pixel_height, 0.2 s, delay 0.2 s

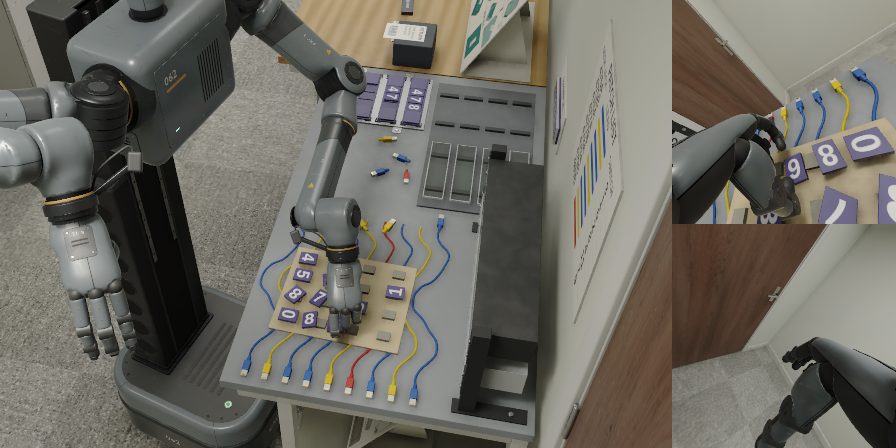R -299 814 614, -1 100 0, 31 0 -95, 96, tips 17 -13 122, 29 106 123, 6 107 125, -18 107 121. L -7 1271 923, 1 100 -1, -11 1 99, 23, tips 17 -19 108, 26 -73 109, 6 -43 75, -13 -40 67. Base. Camera 1296, -1 73 68, 100 1 0

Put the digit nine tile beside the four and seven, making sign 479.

R114307482 L337322015500501500501t500500500i500501500m500500500r500500499 B500500500
